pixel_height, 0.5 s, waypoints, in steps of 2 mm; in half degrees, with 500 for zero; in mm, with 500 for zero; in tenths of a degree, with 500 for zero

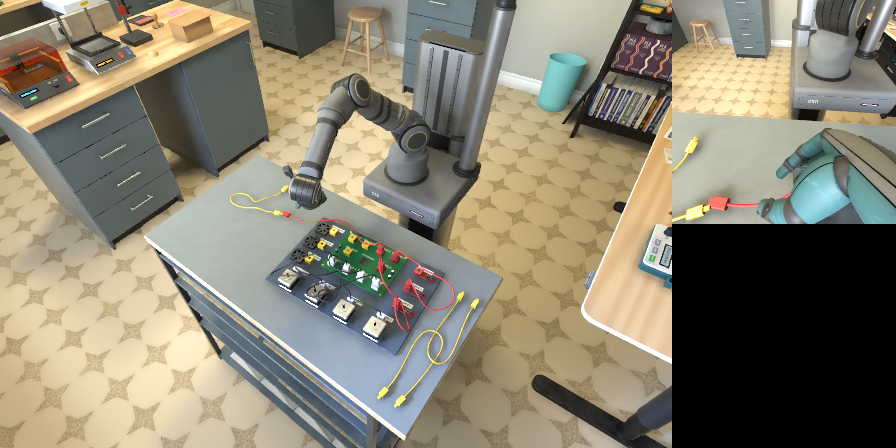R -131 809 831, -56 76 32, 78 35 52, 15, tips 13 20 105, 13 59 106, 6 37 62. Base. Camera 1758, -4 73 68, 100 5 0

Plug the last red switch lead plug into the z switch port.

R297208463546479496502t500499500i500501500m500500500 B500500500
